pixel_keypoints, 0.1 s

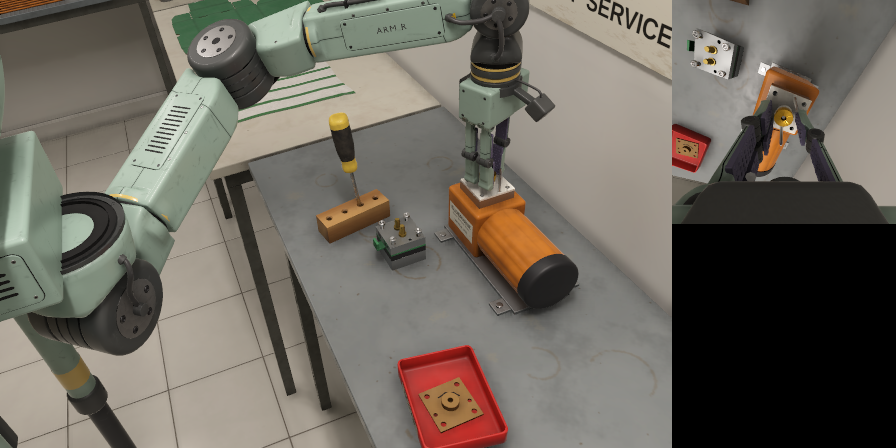R 223 -82 878, 11 76 65, 75 -49 45, 30. Base. Camera 665, -11 -76 -64

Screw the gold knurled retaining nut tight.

R655306500644426501657405499 B500500500
